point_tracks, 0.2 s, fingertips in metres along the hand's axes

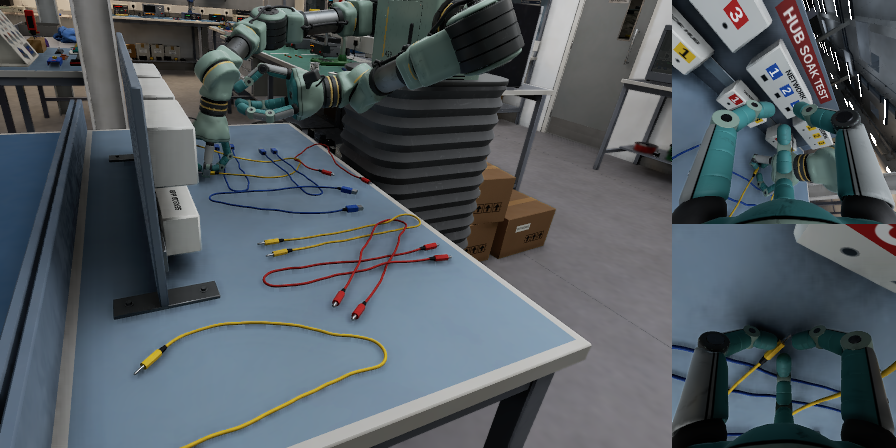R -315 -123 1025, -25 86 44, -27 -50 83, 20, tips 0 -17 133, 16 9 133, -16 9 133. L -172 -231 789, -96 16 -24, -2 -87 -48, 25, tips 0 21 146, 18 -10 146, -18 -10 146. Base. Camera 384, 8 -89 -46
0: (210.3, 124.0, 0.972)
1: (204.4, 175.4, 1.008)
2: (204.2, 168.9, 1.041)
3 thumb: (0.000, -0.017, 0.133)
4 index: (0.016, 0.009, 0.133)
5 middle: (-0.016, 0.009, 0.133)
10: (305.1, 92.8, 0.818)
11: (240.6, 85.9, 0.778)
12: (243.7, 110.6, 0.800)
13 thumb: (0.000, 0.021, 0.146)
14 index: (0.018, -0.010, 0.146)
15 middle: (-0.018, -0.010, 0.146)
base: (0.000, 0.000, 0.000)

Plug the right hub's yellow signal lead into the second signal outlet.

0: (210.3, 124.5, 0.972)
1: (204.5, 175.1, 1.012)
2: (204.3, 170.0, 1.038)
3 thumb: (0.000, -0.012, 0.133)
4 index: (0.012, 0.006, 0.133)
5 middle: (-0.011, 0.007, 0.133)
10: (305.1, 92.9, 0.818)
11: (240.5, 85.9, 0.778)
12: (243.7, 110.7, 0.800)
13 thumb: (0.000, 0.020, 0.146)
15 middle: (-0.017, -0.011, 0.146)
